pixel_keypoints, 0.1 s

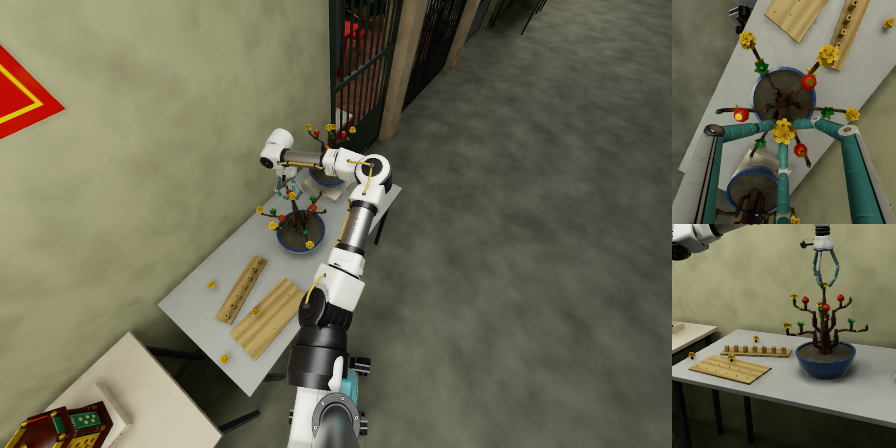R -195 -128 1092, 0 52 85, -84 -47 28, 32, tips 0 -23 199, 20 10 199, -19 10 199. Base. Head -83 58. Camera 1256, 0 -53 -85

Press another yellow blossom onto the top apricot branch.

R452432510459461511453456507t500518494i477487491m522486491 B500500500 E500500
